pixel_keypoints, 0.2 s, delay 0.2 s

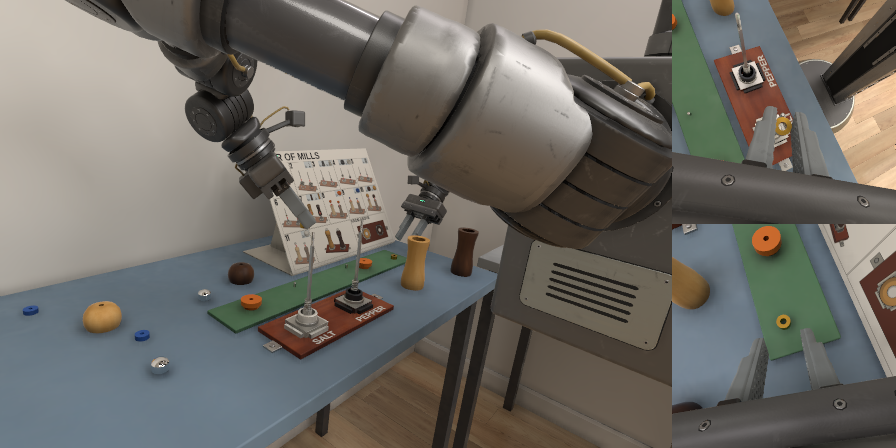R 189 37 1110, -54 81 -20, -66 -26 71, 33. L -49 -10 666, 56 74 38, 23 30 -93, 16. Camera 392, 9 -96 -28

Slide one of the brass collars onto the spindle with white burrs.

R590466500 L432420514479510518475502509
